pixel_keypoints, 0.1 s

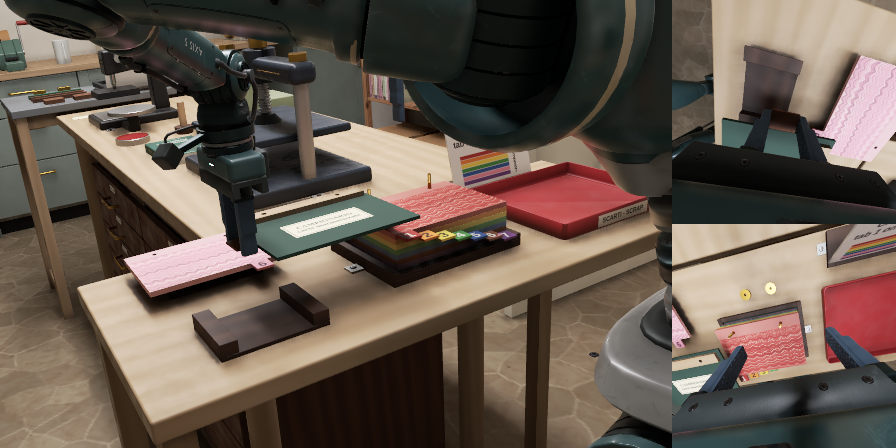R 151 -190 1097, 7 93 36, 85 -25 46, 110. L -122 21 866, 8 93 35, -51 -26 82, 35. Base. Camera 423, -8 -93 -35

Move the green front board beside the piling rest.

R589212500 L373398480385532465391538498 B500500500
